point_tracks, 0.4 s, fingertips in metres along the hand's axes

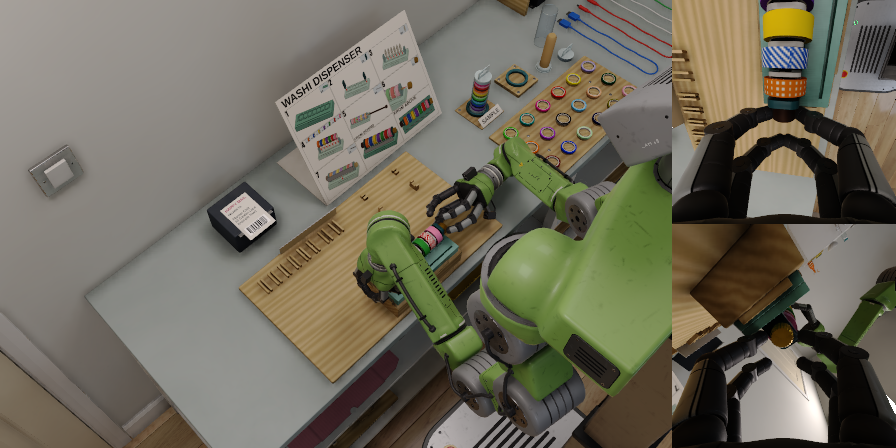R 236 -9 1590, -73 60 -34, 53 17 -83, 32, tips 18 -25 146, 18 23 146, -18 23 147, -18 -23 146. L 84 134 1520, -5 44 90, 68 67 -29, 19, tips 19 17 145, 18 -18 145, -18 -4 145, -18 5 145. Base. Camera 1462, -5 -53 -84
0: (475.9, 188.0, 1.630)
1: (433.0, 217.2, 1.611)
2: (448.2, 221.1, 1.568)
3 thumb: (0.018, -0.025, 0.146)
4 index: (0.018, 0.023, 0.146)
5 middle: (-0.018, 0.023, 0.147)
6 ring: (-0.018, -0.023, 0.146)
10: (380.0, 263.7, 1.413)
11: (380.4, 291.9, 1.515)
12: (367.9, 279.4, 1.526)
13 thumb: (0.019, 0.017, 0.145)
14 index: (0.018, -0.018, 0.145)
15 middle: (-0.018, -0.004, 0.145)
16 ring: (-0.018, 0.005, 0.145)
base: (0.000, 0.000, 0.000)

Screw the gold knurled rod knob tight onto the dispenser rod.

0: (478.8, 189.1, 1.626)
1: (433.6, 213.6, 1.601)
2: (453.5, 227.0, 1.569)
3 thumb: (0.019, -0.032, 0.148)
6 ring: (-0.018, -0.022, 0.146)
10: (379.8, 263.6, 1.413)
11: (377.9, 289.4, 1.517)
12: (370.1, 281.7, 1.524)
13 thumb: (0.019, -0.014, 0.128)
14 index: (0.017, 0.026, 0.116)
15 middle: (-0.018, 0.038, 0.110)
16 ring: (-0.018, -0.037, 0.110)
